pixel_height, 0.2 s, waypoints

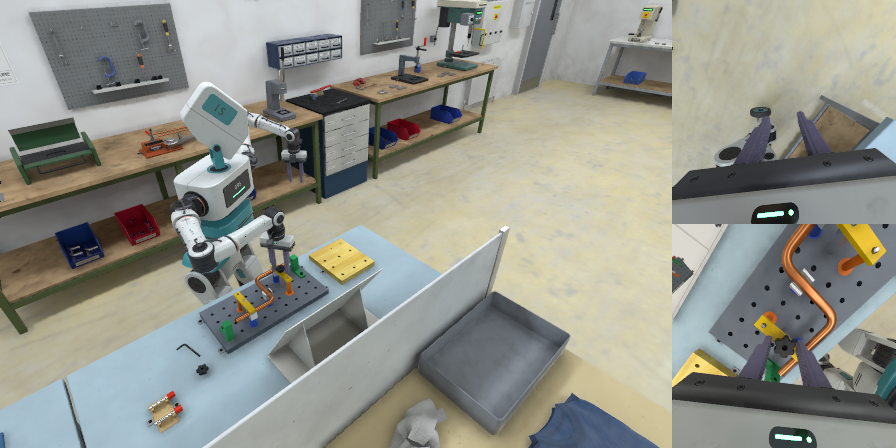R -245 1026 1197, 0 100 0, -96 0 27, 46. L -235 964 1875, 0 100 0, 99 0 -15, 50. Base. Camera 1147, -1 56 83, 100 2 0

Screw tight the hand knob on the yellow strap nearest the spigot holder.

R280268121500485500500 L295179183 B500500500
